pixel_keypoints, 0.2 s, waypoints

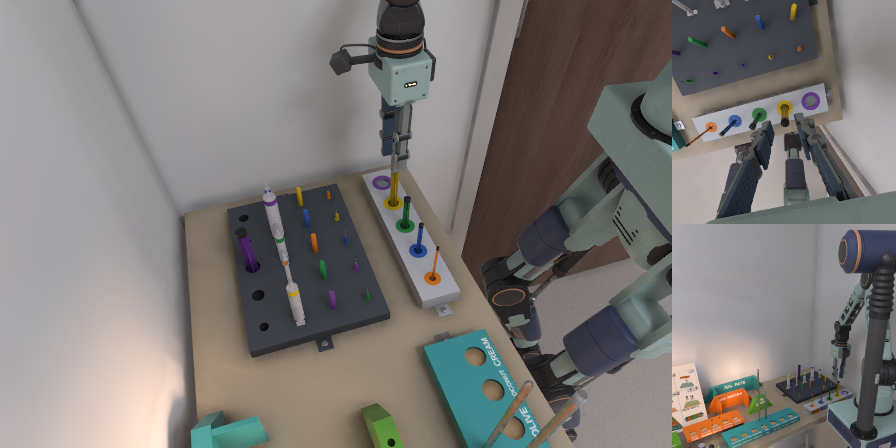R 97 -121 739, 6 66 75, -27 -71 65, 34. Base. Camera 608, -6 -66 -75

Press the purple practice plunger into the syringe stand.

R516302447522417452513386454 B500500500
